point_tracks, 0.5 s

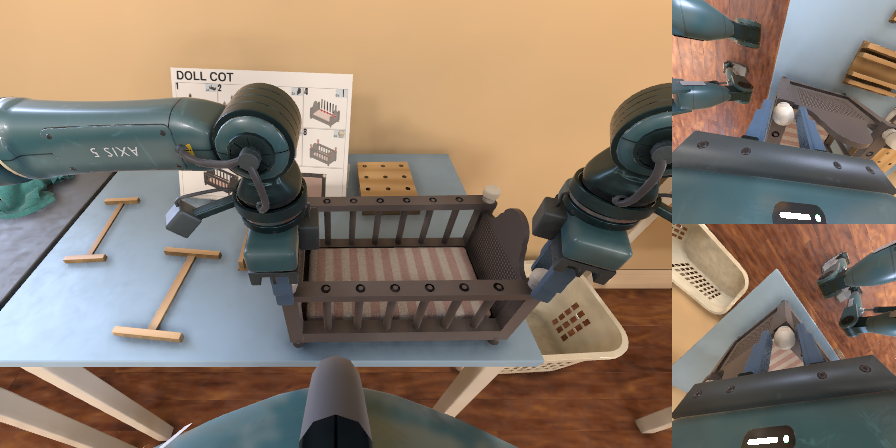R 269 71 403, 1 71 70, -42 64 -64, 35. L -64 74 400, -1 71 70, -5 -70 71, 35. Base. Head 0 45. Camera 516, 0 -71 -71
0: (596.6, 209.2, 0.319)
1: (542.0, 262.4, 0.421)
2: (542.6, 294.7, 0.385)
10: (273.1, 211.5, 0.315)
11: (286.2, 263.2, 0.419)
12: (283.4, 299.2, 0.380)
base: (0.000, 0.000, 0.000)
head: (0.000, 0.785)

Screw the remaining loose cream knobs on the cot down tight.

0: (596.8, 209.2, 0.318)
1: (522.4, 263.9, 0.419)
2: (563.7, 292.8, 0.387)
10: (271.5, 210.9, 0.315)
11: (266.9, 272.2, 0.408)
12: (303.2, 288.3, 0.390)
